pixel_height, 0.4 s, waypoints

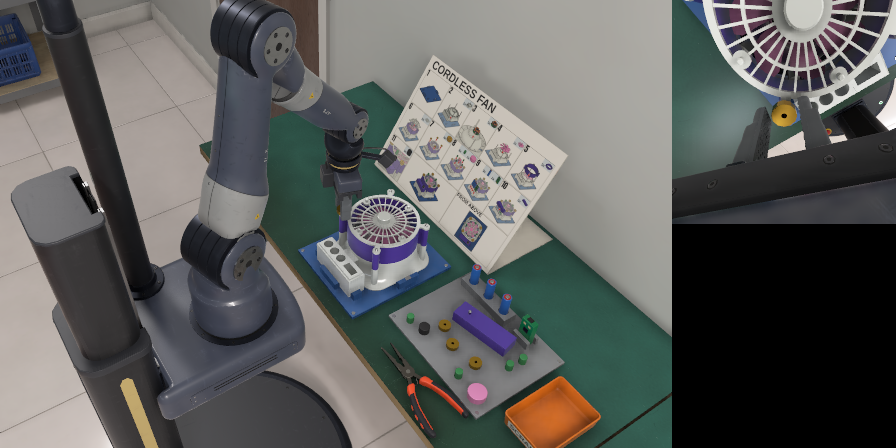R 20 1003 1022, 0 100 0, 23 0 -97, 31. Base. Camera 1128, 0 72 70, 100 -1 0

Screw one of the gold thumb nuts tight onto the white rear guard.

R342207125500489500469 B500500500
